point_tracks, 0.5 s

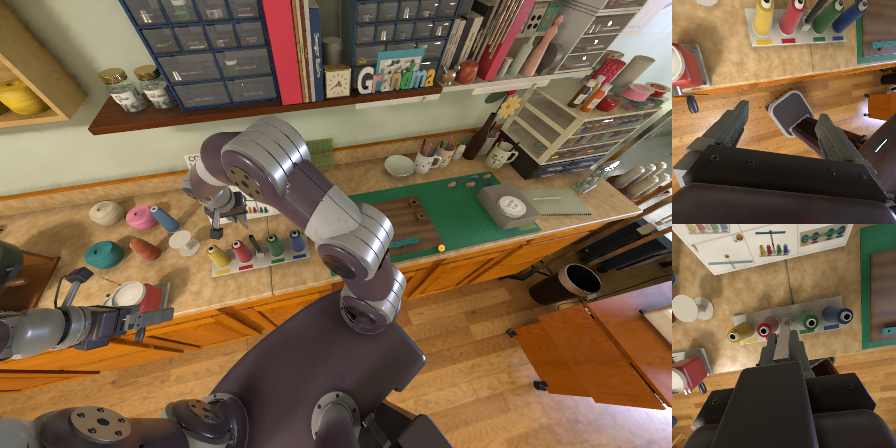R -300 -21 694, -6 30 95, 98 -18 12, 17. L -434 207 522, 25 21 95, 97 -2 -25, 94. Base. Head -38 56. Camera 827, 0 -56 -83
0: (221.9, 201.1, 0.579)
1: (231.9, 217.3, 0.692)
2: (244.3, 215.2, 0.696)
10: (80.4, 323.1, 0.408)
11: (167.7, 313.9, 0.507)
12: (130.4, 310.1, 0.536)
base: (0.000, 0.000, 0.000)
head: (-0.667, 0.978)

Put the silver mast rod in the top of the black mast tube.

0: (226.3, 207.8, 0.602)
1: (238.1, 222.0, 0.715)
2: (244.6, 220.8, 0.717)
10: (80.5, 322.9, 0.408)
11: (167.7, 313.8, 0.508)
12: (130.5, 310.0, 0.536)
